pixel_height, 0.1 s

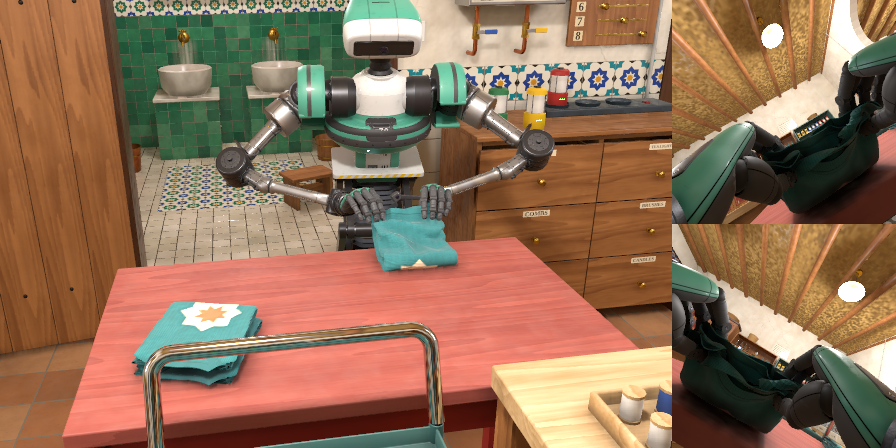R 95 575 1501, 37 39 -84, 14 -92 -36, 4, tips 16 41 123, 22 60 125, 4 59 125, -12 53 122, -28 55 109. L 217 577 1517, -13 39 -91, 3 92 39, 4, tips 17 -39 123, 23 -58 126, 4 -58 125, -13 -52 122, -28 -54 109. Base. Camera 644, -1 36 93, 100 1 0

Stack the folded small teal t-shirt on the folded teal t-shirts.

R378215082511500501496t503524488i498483493m500490496r500500500 L427213080511500501496t502473487i497518492m500508497r500500499l500500500 B500500500
